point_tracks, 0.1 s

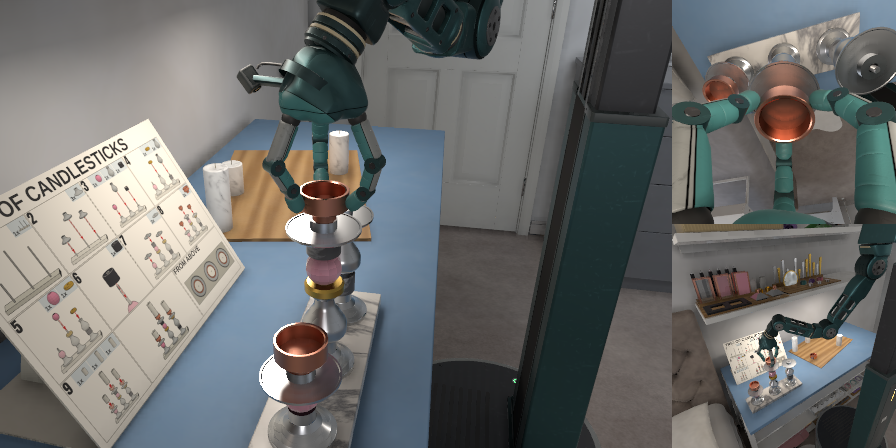R -14 -36 643, 0 89 45, 82 -26 51, 55, tips 0 -35 152, 32 18 152, -31 18 152. Base. Camera 1285, 1 -89 -45
0: (321.9, 86.1, 0.589)
1: (294.4, 199.3, 0.624)
2: (349.1, 184.3, 0.663)
3: (0.000, -0.035, 0.152)
4: (0.032, 0.018, 0.152)
5: (-0.031, 0.018, 0.152)
base: (0.000, 0.000, 0.000)

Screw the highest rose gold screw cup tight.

0: (321.7, 86.2, 0.589)
1: (297.3, 195.4, 0.634)
2: (347.1, 188.1, 0.653)
3: (0.000, -0.031, 0.151)
4: (0.028, 0.016, 0.151)
5: (-0.027, 0.016, 0.151)
